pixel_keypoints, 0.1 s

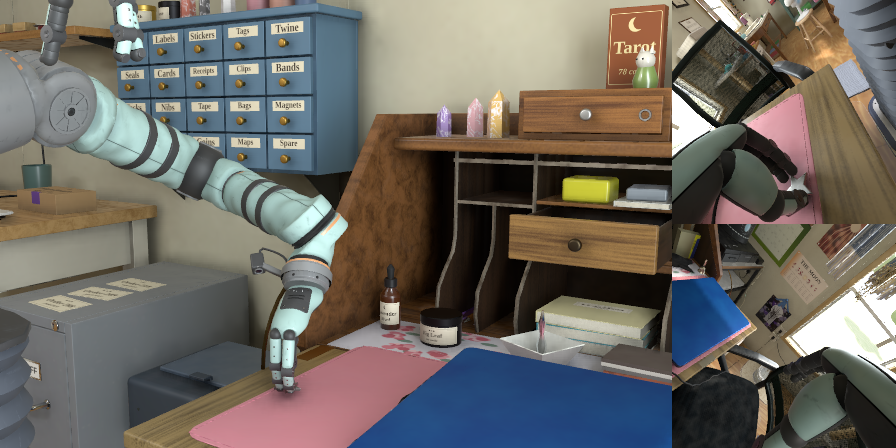R -190 -133 556, 0 99 15, 82 9 -56, 81, tips 13 -10 103, 18 89 104, 3 90 105. L -62 193 898, -3 99 15, 14 -14 98, 17, tips 13 -21 104, 17 -49 105, 4 -52 105. Camera 1106, -1 -99 -15

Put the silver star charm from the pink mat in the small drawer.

R244082500214244500296235500 L451580499450717491447726507t501492498i499505498m499503499
